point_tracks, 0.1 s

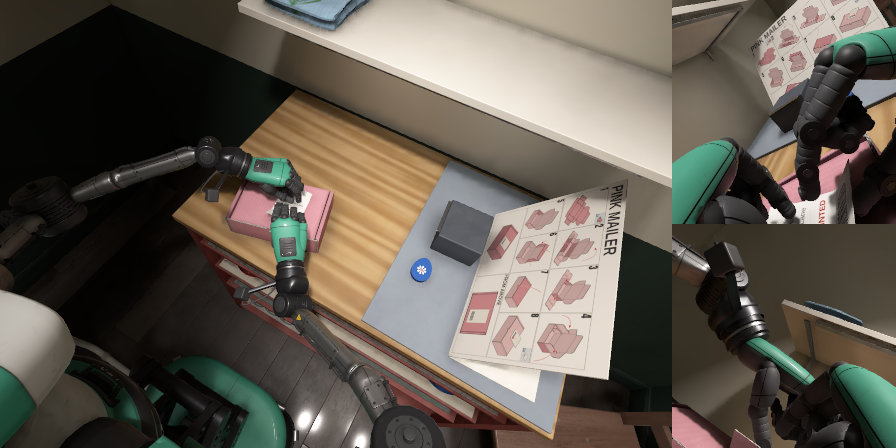R -129 -24 798, -14 -51 85, 0 -86 -52, 11, tips 16 27 124, 15 64 125, 6 42 72, -10 40 66, -22 39 59. L -105 -61 840, 37 49 79, -93 13 36, 0, tips 15 -38 123, 16 -58 125, 6 -44 74, -10 -41 66, -22 -39 59. Base. Camera 1640, 6 -50 -87
0: (280.0, 241.3, 0.696)
1: (280.6, 218.6, 0.806)
2: (279.5, 206.9, 0.790)
3: (0.016, 0.027, 0.124)
4: (0.015, 0.064, 0.125)
5: (0.006, 0.042, 0.072)
6: (-0.010, 0.040, 0.066)
7: (-0.022, 0.039, 0.059)
10: (266.6, 168.5, 0.745)
11: (288.8, 198.9, 0.844)
12: (296.0, 197.7, 0.837)
13: (0.015, -0.038, 0.123)
14: (0.016, -0.058, 0.125)
15: (0.006, -0.044, 0.074)
16: (-0.010, -0.041, 0.066)
17: (-0.022, -0.039, 0.059)
base: (0.000, 0.000, 0.000)

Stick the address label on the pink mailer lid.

0: (280.9, 241.1, 0.696)
1: (281.6, 218.5, 0.806)
2: (280.4, 206.9, 0.790)
3: (0.011, 0.028, 0.124)
4: (0.016, 0.063, 0.125)
5: (0.006, 0.043, 0.074)
6: (-0.010, 0.040, 0.065)
7: (-0.021, 0.039, 0.060)
10: (266.8, 170.6, 0.753)
11: (284.5, 201.3, 0.856)
12: (299.3, 198.9, 0.841)
13: (0.014, -0.014, 0.126)
14: (0.016, -0.058, 0.126)
15: (0.006, -0.043, 0.074)
16: (-0.010, -0.040, 0.066)
17: (-0.021, -0.039, 0.060)
